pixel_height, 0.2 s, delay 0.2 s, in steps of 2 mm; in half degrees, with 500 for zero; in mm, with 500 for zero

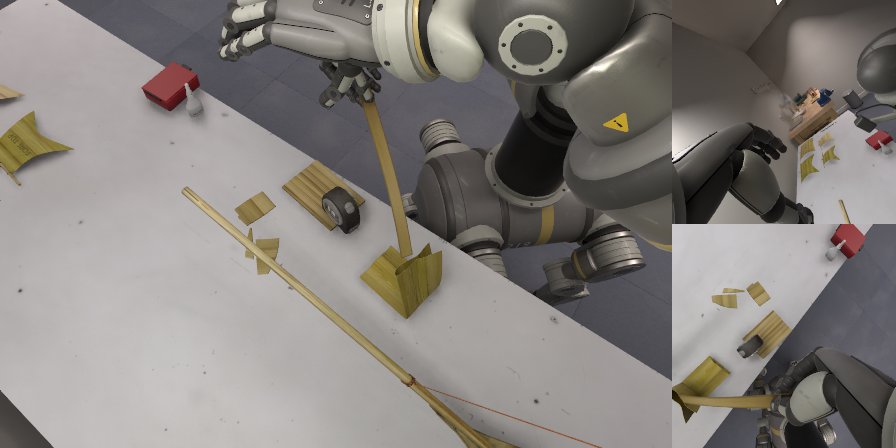R 44 461 459, 61 63 -47, -42 77 48, 0, tips 13 34 104, 18 43 105, 3 42 105, -10 38 102, -23 40 92. L -35 260 292, -41 89 20, 80 45 -39, 66, tips 12 0 104, 18 -79 105, 4 -78 106, -11 -79 102, -23 -80 90. Camera 1466, 1 87 49, 100 -1 0

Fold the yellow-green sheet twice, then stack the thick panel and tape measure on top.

R364067517495506498500t503532481i497476485m502487492l500500500 L288065603500500500501i500500500m500500500r500500500l500500500
